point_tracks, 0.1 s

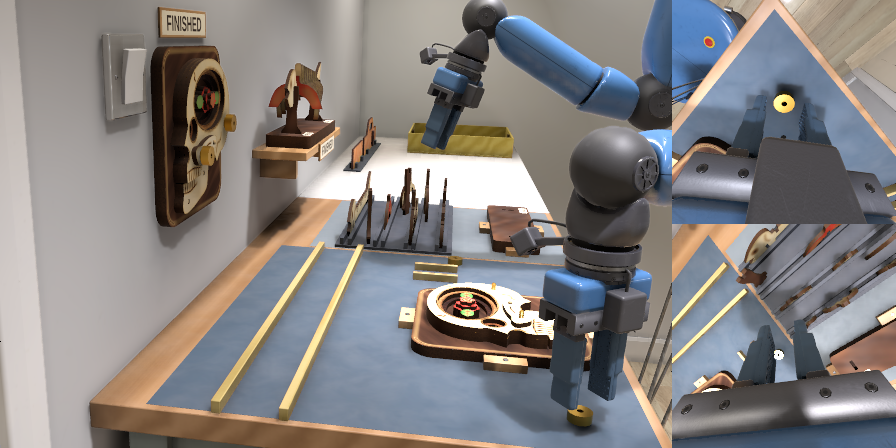R 176 -149 1272, -34 90 28, 59 -3 81, 24. L 247 164 713, -3 97 26, -90 8 -43, 39. Camera 371, 3 -97 -25
0: (460.2, 74.8, 1.239)
1: (428.1, 138.5, 1.255)
2: (439.9, 140.2, 1.290)
10: (597.7, 273.0, 0.683)
11: (560.2, 392.7, 0.701)
12: (604.6, 381.9, 0.726)

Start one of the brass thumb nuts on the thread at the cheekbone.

0: (460.1, 74.8, 1.239)
1: (428.1, 138.6, 1.255)
2: (439.9, 140.2, 1.290)
10: (595.7, 288.1, 0.687)
11: (558.4, 406.8, 0.705)
12: (602.6, 395.5, 0.730)
